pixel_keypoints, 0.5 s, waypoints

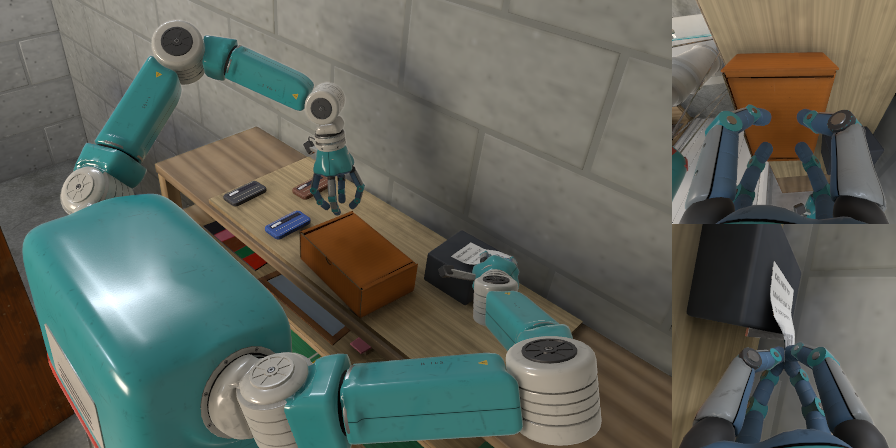R 308 83 1132, 26 -18 95, 78 -53 -32, 0, tips 0 -6 123, 7 0 122, 0 6 122, -6 0 124. L 7 -42 1217, 13 89 44, 19 -46 87, 40, tips 0 27 123, 27 0 123, 0 -27 123, -26 0 123. Base. Camera 853, 3 -80 -60

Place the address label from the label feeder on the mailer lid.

R653550488635533492644523495t500507496i490500494m500490494r513500492 L495388500505459502500479498t500500500i500500500m500500500r500500500
